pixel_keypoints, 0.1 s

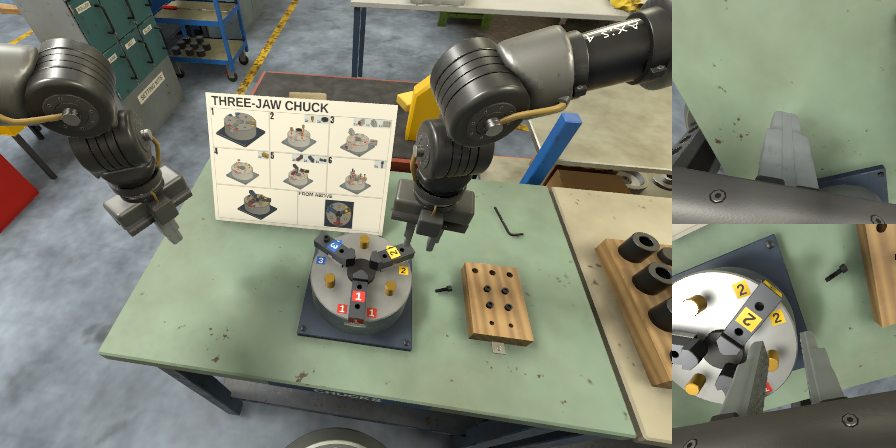R 144 29 570, 1 59 81, 97 20 -16, 28. L -294 21 595, 0 62 78, 62 -62 49, 0. Base. Camera 652, 0 -62 -78

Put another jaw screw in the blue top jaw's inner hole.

R611464513582519520608539503 L308446501 B500500500
